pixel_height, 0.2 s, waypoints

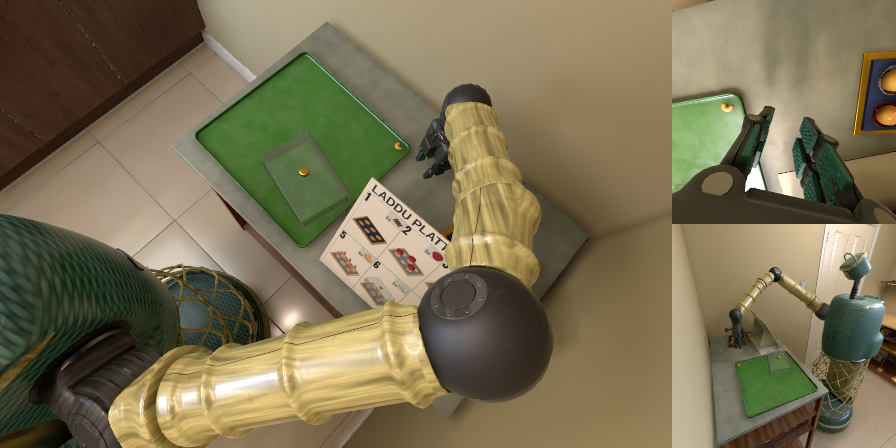R 267 820 401, 1 100 0, 30 0 -95, 36. Base. Camera 930, 4 96 28, 100 -4 0

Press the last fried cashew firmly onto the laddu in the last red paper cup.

R422153108501482500500 B500500500
